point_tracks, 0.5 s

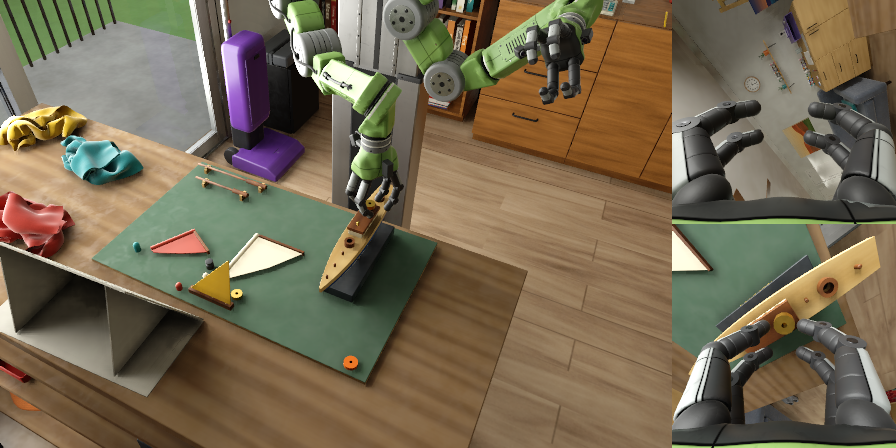R 82 -42 1164, 2 76 65, 86 -35 37, 29, tips 18 -23 147, 18 23 147, -18 22 147, -18 -22 147. L 357 -248 907, -45 68 -58, 47 73 49, 46, tips 18 31 131, 18 -31 131, -18 -31 131, -18 31 131. Base. Camera 935, 1 -72 -69
0: (374.5, 157.0, 1.086)
1: (363.6, 207.2, 1.155)
2: (382.5, 199.6, 1.173)
3: (0.018, -0.023, 0.147)
4: (0.018, 0.023, 0.147)
5: (-0.018, 0.022, 0.147)
6: (-0.018, -0.022, 0.147)
10: (561.7, 41.3, 0.977)
11: (552.2, 92.3, 0.923)
12: (541.2, 58.2, 0.891)
13: (0.018, 0.031, 0.131)
14: (0.018, -0.031, 0.131)
15: (-0.018, -0.031, 0.131)
16: (-0.018, 0.031, 0.131)
base: (0.000, 0.000, 0.000)

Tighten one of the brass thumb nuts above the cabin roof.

0: (376.8, 154.1, 1.092)
1: (378.4, 205.9, 1.158)
2: (375.1, 191.0, 1.194)
3: (0.018, -0.022, 0.147)
4: (0.018, 0.022, 0.147)
10: (561.7, 41.3, 0.977)
11: (552.3, 92.4, 0.923)
12: (541.3, 58.3, 0.891)
15: (-0.018, -0.030, 0.131)
